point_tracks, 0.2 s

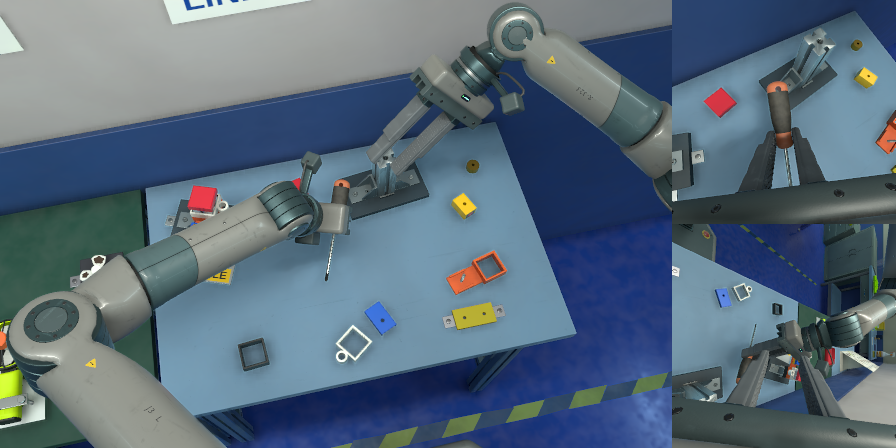R 80 -100 964, -64 64 42, -70 -27 -66, 47. L -2 -3 1145, 29 6 96, 95 9 -29, 25. Base. Camera 1123, -3 -43 -90
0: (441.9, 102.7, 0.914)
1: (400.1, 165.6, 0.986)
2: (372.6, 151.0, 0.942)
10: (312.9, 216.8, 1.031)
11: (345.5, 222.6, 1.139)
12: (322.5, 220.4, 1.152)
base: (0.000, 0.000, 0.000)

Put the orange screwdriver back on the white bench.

0: (442.0, 102.7, 0.914)
1: (400.1, 165.6, 0.986)
2: (372.7, 151.0, 0.941)
10: (323.0, 217.9, 1.053)
11: (338.9, 224.2, 1.170)
12: (328.2, 224.9, 1.172)
